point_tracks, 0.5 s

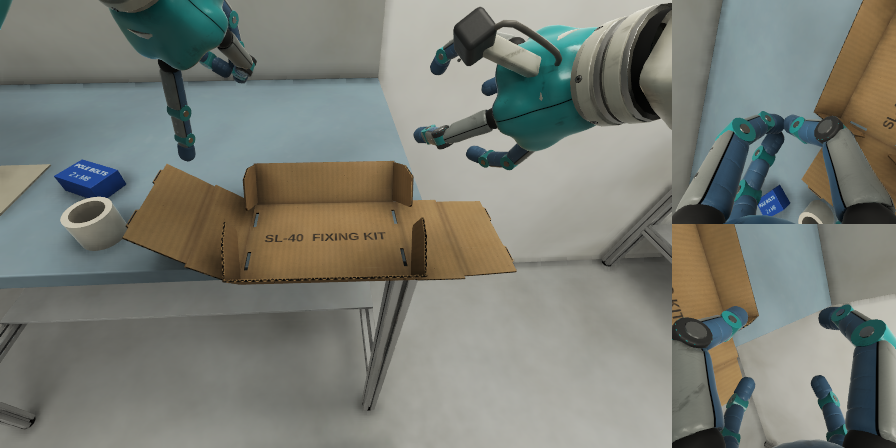R 125 -115 310, -33 -18 93, 80 -57 17, 78, tips 0 -46 124, 45 0 124, 0 45 124, -48 0 124. L -112 -163 329, 16 3 99, 90 40 -16, 4, tips 0 9 123, 9 0 124, 0 -9 123, -99 0 106. Base. Head 0 46. Camera 325, 0 -70 -72
0: (590.5, 79.0, 0.199)
1: (422.5, 134.5, 0.302)
2: (494.4, 84.4, 0.319)
3: (0.000, -0.046, 0.124)
4: (0.045, 0.000, 0.124)
5: (0.000, 0.045, 0.124)
6: (-0.048, 0.000, 0.124)
10: (141.5, -21.9, 0.210)
11: (239.3, 73.0, 0.327)
12: (219.7, 65.7, 0.331)
13: (0.000, 0.009, 0.123)
14: (0.009, 0.000, 0.124)
15: (0.000, -0.009, 0.123)
16: (-0.099, 0.000, 0.106)
base: (0.000, 0.000, 0.000)
head: (-0.001, 0.800)

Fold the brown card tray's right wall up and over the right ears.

0: (691.7, 140.8, 0.198)
1: (489.2, 198.3, 0.307)
2: (559.8, 97.3, 0.311)
3: (0.000, -0.060, 0.123)
4: (0.060, 0.000, 0.123)
5: (0.000, 0.059, 0.123)
6: (-0.060, 0.000, 0.123)
10: (223.5, 6.8, 0.275)
11: (269.8, 89.2, 0.393)
12: (251.5, 87.5, 0.394)
13: (0.000, 0.008, 0.122)
14: (0.008, 0.000, 0.123)
16: (-0.100, 0.000, 0.105)
head: (-0.002, 0.801)
